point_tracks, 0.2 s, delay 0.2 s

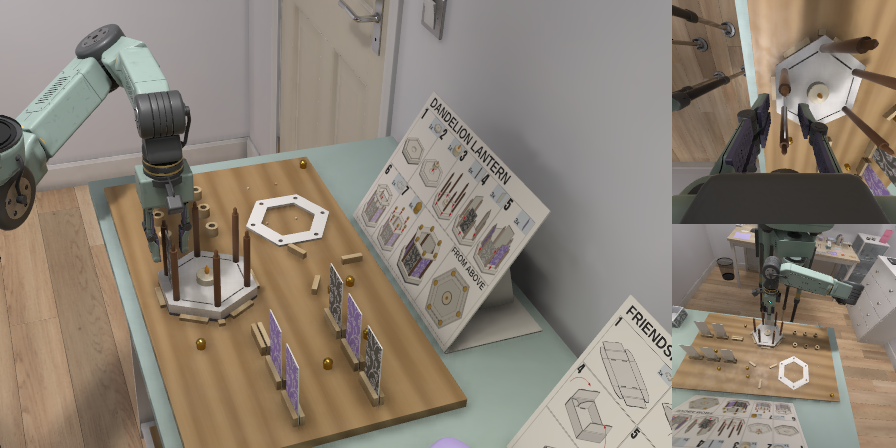R -280 33 1514, -5 81 58, 93 -17 32, 36. Base. Camera 1054, 5 -81 -58
0: (163.5, 182.7, 1.445)
1: (151.1, 245.7, 1.505)
2: (184.3, 239.8, 1.523)
base: (0.000, 0.000, 0.000)

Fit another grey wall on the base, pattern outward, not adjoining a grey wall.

0: (178.4, 156.3, 1.408)
1: (165.1, 222.0, 1.469)
2: (198.9, 216.3, 1.487)
